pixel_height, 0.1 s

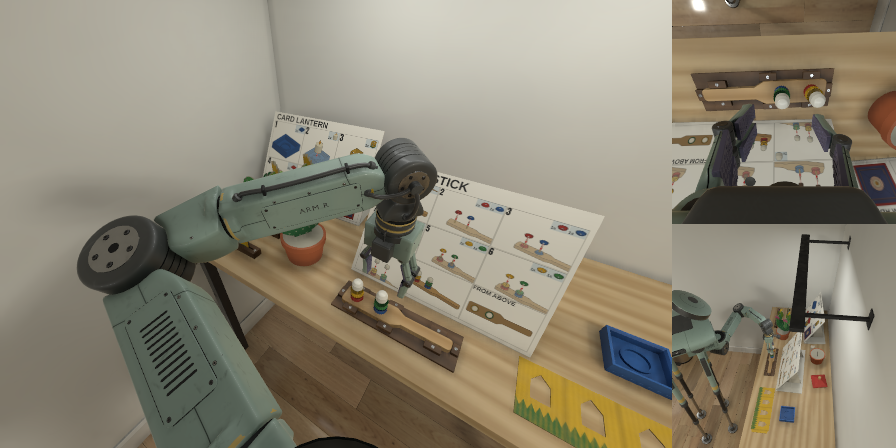R 100 413 355, 3 99 10, -82 -3 57, 72. Base. Camera 545, 0 62 78, 100 0 0

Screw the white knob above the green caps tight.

R387260171508499498500 B500500500
